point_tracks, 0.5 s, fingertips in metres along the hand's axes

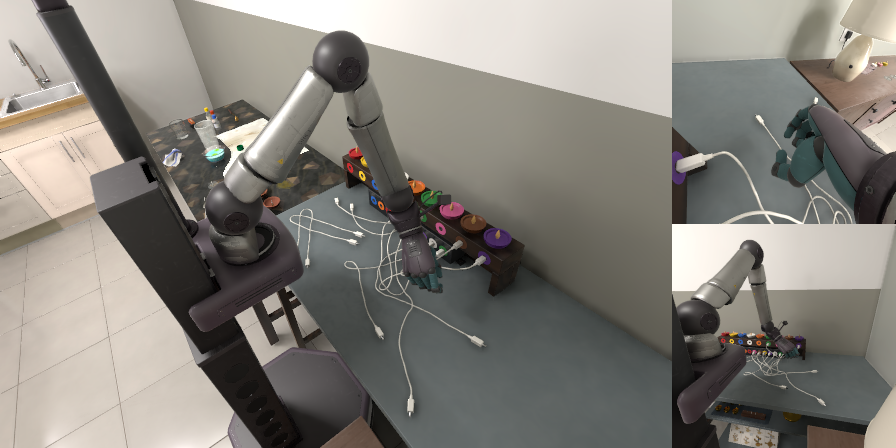R 253 144 867, 54 70 46, -18 63 -75, 11, tips 18 29 107, 17 65 108, 6 43 74, -10 40 66, -21 39 60. Base. Camera 801, -13 -75 -65
0: (417.8, 249.6, 0.811)
1: (439.2, 277.9, 0.878)
2: (439.7, 287.4, 0.855)
3 thumb: (0.018, 0.029, 0.107)
4 index: (0.017, 0.065, 0.108)
5 middle: (0.006, 0.043, 0.074)
6 ring: (-0.010, 0.040, 0.066)
7 little: (-0.021, 0.039, 0.060)
base: (0.000, 0.000, 0.000)

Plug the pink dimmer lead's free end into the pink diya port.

0: (451.0, 297.1, 0.777)
1: (470.8, 326.0, 0.838)
2: (468.9, 337.1, 0.818)
6 ring: (-0.010, 0.040, 0.065)
